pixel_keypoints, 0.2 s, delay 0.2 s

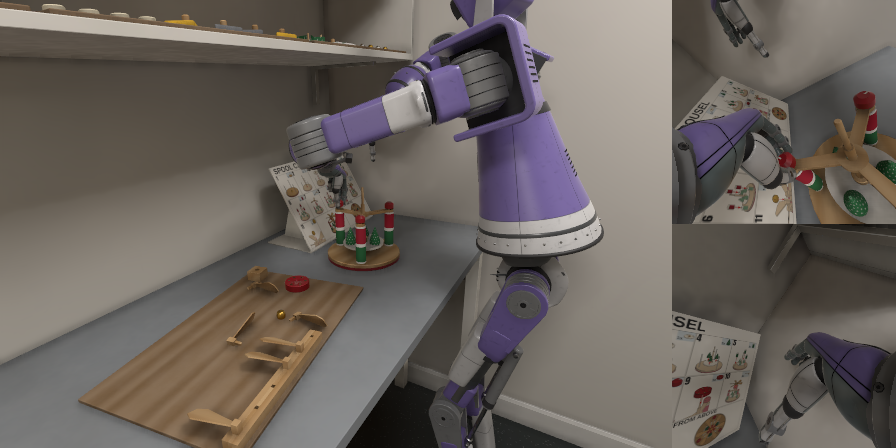R 119 -266 1382, -1 72 69, -13 -69 71, 96, tips 15 -12 123, 21 106 124, 4 106 125, -13 107 122. L 10 -69 1223, 5 93 35, -28 35 -89, 20, tips 15 -29 124, 24 -63 125, 6 -65 125, -10 -42 56. Base. Camera 501, -4 -94 -33

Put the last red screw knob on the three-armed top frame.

R535341500536400500530373500t500500500i500500500r500500500 L500410501501468506503465495t501488497i499506498m500506497r500500500 B500500500
